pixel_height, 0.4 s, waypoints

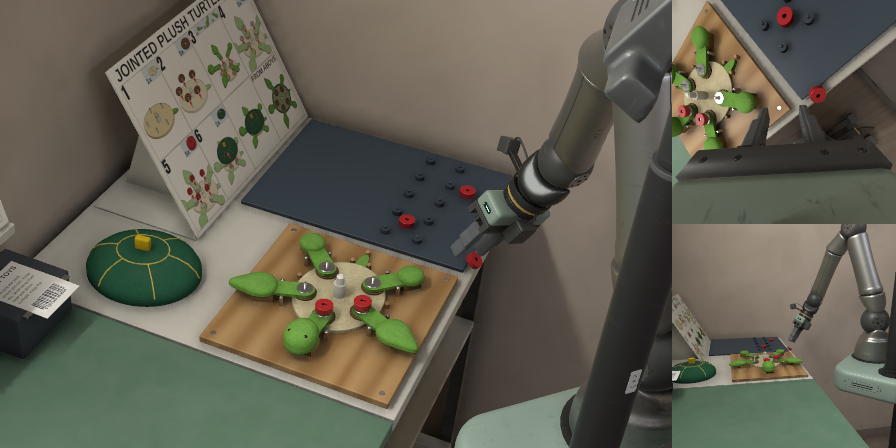R 272 1045 1325, -45 87 18, 81 31 50, 40. Base. Camera 1104, 4 61 79, 100 -6 0

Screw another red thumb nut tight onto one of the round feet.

R492245042539446501500
